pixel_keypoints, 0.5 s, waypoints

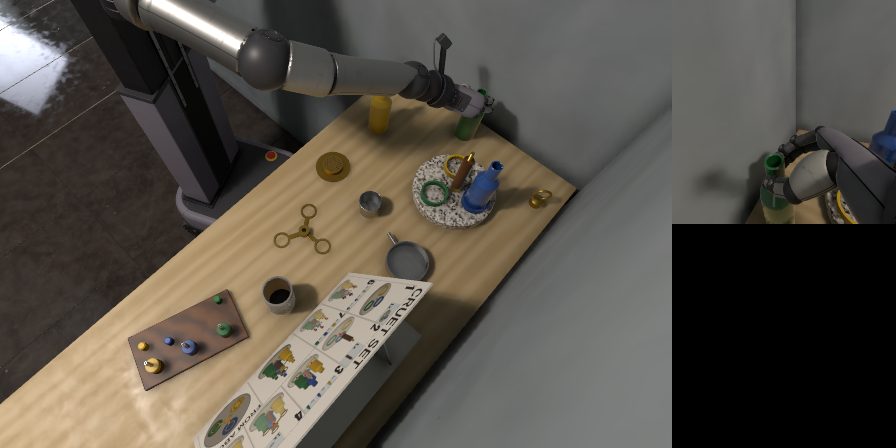R 311 -274 941, 51 -27 82, 76 60 -27, 18, tips 13 23 104, 19 54 105, 5 54 105, -8 36 47. Base. Camera 873, 0 -42 -91

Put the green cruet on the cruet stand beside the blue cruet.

R615297462627292464637300468t502514496i499493498m500493498r500499500 B500500500
